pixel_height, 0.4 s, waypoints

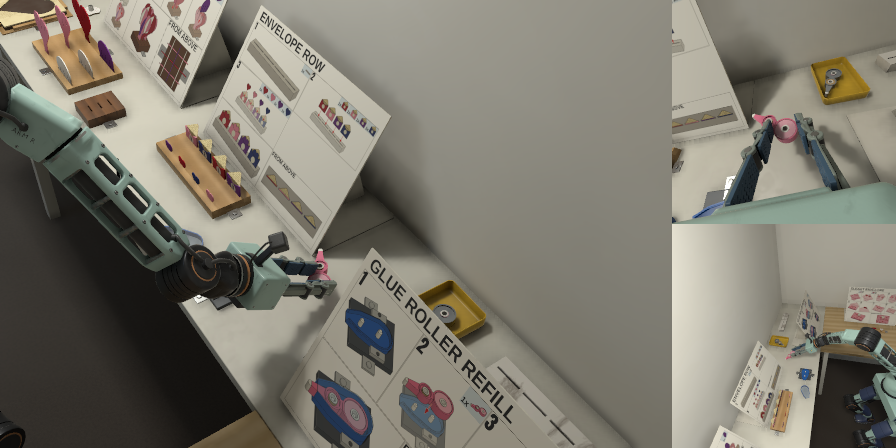R 18 977 837, 64 59 50, 62 0 -78, 39. Camera 1055, 4 71 70, 100 -5 0

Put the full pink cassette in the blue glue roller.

R269289078500447500491
